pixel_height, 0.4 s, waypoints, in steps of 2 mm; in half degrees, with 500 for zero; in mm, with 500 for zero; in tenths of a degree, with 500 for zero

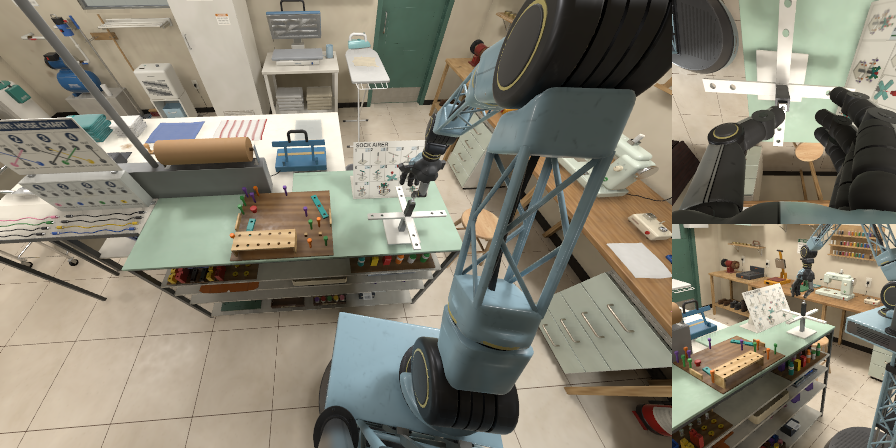R 315 663 642, -2 100 3, -8 -3 100, 40, tips 0 -11 175, 30 66 181, 0 52 178, -30 57 179. Base. Camera 1848, 0 81 59, 100 0 0

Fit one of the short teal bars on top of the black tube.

R380196572500471499500t500501499i500489498m500500500r500496499 B500500500
